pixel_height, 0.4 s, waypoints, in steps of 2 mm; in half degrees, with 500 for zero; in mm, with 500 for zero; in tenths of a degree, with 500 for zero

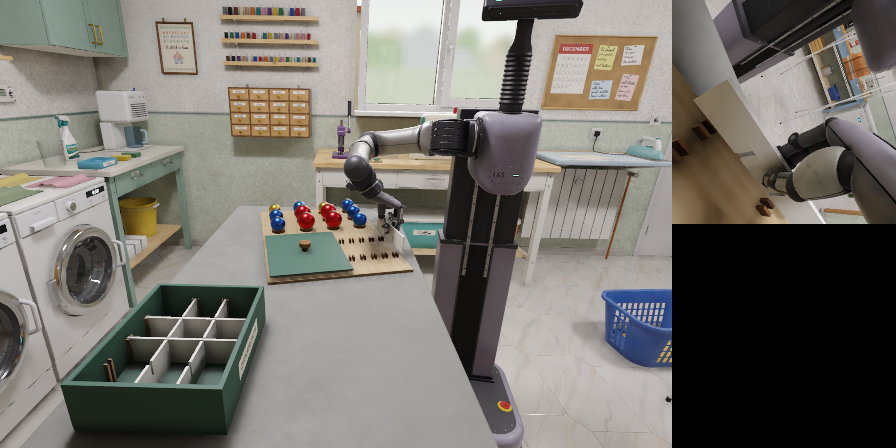R 159 367 982, 5 98 -20, 98 0 21, 1, tips 13 32 105, 20 45 105, 5 46 105, -9 35 51. Base. Camera 1315, 1 34 94, 100 -2 0

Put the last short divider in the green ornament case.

R387206508500504500499t501505498i499497499m500498499r500500500 B500500500
